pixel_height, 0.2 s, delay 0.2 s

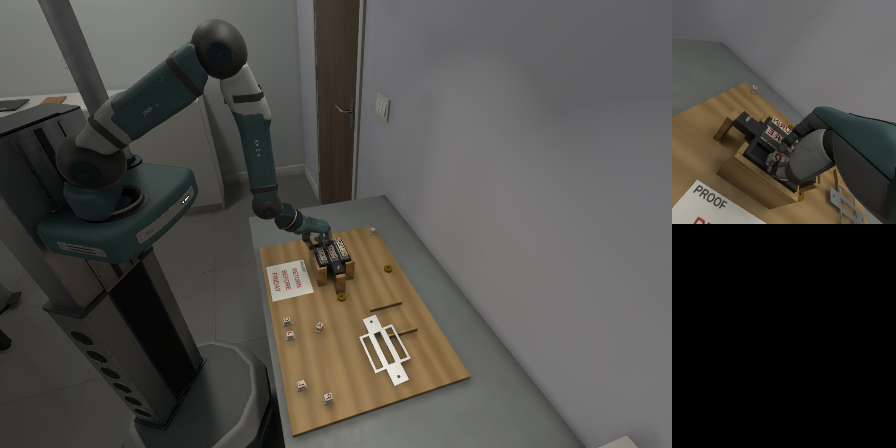R -45 657 739, 11 99 4, 96 -12 26, 9, tips 15 30 125, 16 64 126, 6 44 74. Base. Camera 773, 0 61 79, 100 -1 0

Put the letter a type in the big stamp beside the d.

R318253136505518504505t500496500i499503500m500500500 B500500500
